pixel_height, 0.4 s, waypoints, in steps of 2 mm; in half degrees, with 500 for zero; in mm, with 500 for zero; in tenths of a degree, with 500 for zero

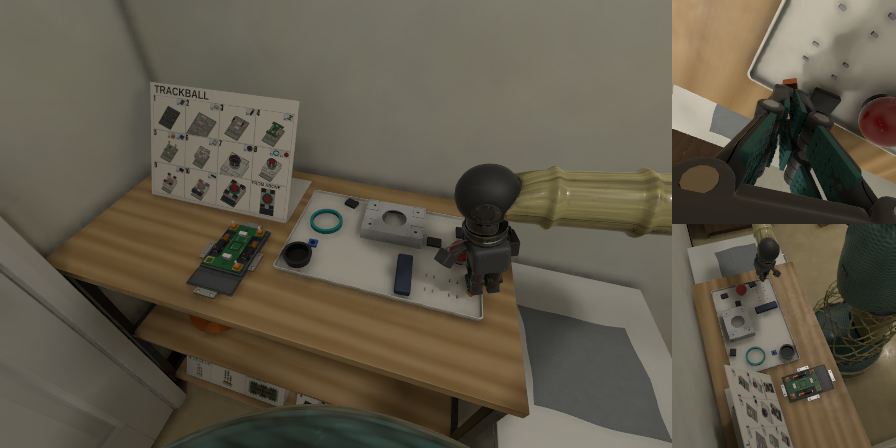R 283 500 345, 30 96 0, 4 -1 100, 4. Base. Camera 1368, 0 70 71, 100 0 0

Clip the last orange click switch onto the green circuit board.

R439267448500489499496 B500500500
